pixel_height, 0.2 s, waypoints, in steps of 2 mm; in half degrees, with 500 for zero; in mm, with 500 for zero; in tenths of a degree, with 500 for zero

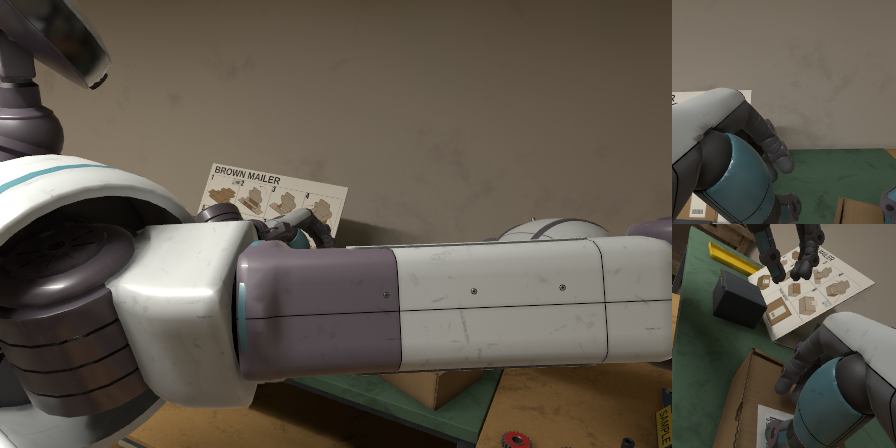R 141 530 900, -15 96 24, -52 -28 80, 30, tips 21 34 153, 30 84 155, 6 84 155. L -3 431 979, 62 74 26, -13 42 -90, 24, tips 21 -36 153, 30 -80 154, 6 -80 154. Base. Camera 1470, 1 34 94, 100 -3 0

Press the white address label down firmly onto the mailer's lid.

R400329467500500500502t500499500i500500500m500499500 L326259519500499500499t500500500i500501500m500500500 B500500500
